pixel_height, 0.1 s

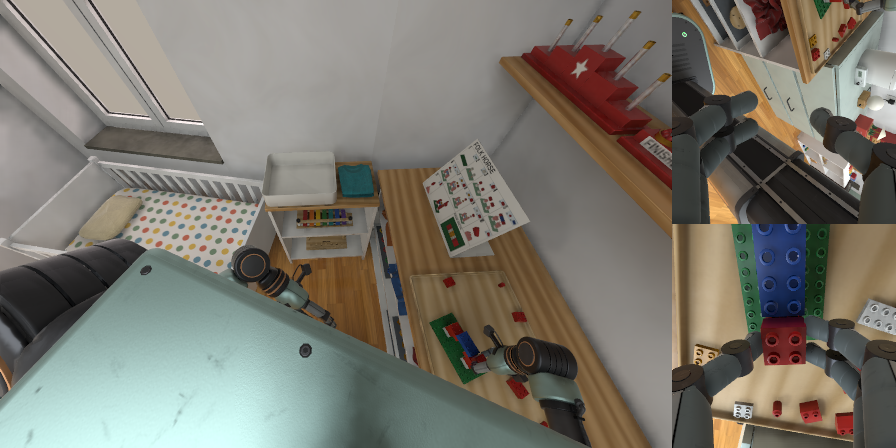R 427 769 15, 0 100 0, 93 0 36, 26, tips 0 -21 145, 12 21 146, -12 21 146. L -31 596 97, 63 68 -37, 62 -73 -30, 39, tips 0 29 146, 12 -28 147, -12 -28 147. Base. Camera 868, 0 84 54, 100 0 0

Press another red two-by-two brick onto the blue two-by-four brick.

R481361099500500500485t500523490i500481493m500481493 L322320272500500500499t500500500i500500499m500500499 B500500500
